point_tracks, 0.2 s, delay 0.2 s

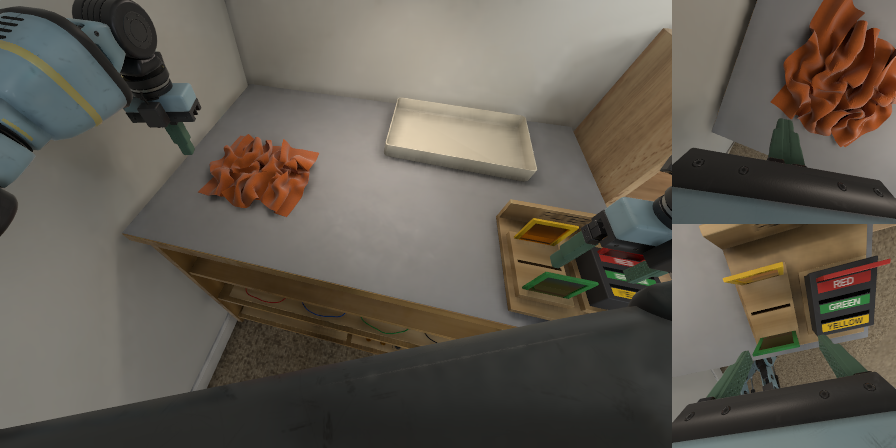R 391 63 389, 1 57 82, 97 20 -14, 92. L -309 -159 539, 0 57 82, 100 -2 1, 0. Base. Head -10 55. Camera 478, 0 -57 -82
0: (684.3, 219.0, 0.290)
1: (555.1, 257.2, 0.397)
2: (638.6, 273.8, 0.381)
10: (152.5, 88.9, 0.441)
11: (190.8, 146.5, 0.539)
12: (181.1, 146.7, 0.539)
base: (0.000, 0.000, 0.000)
head: (-0.174, 0.961)

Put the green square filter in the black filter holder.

0: (672.5, 224.0, 0.287)
1: (545.4, 261.2, 0.394)
2: (628.9, 278.2, 0.378)
10: (152.5, 88.9, 0.440)
11: (190.9, 146.4, 0.539)
12: (181.1, 146.6, 0.539)
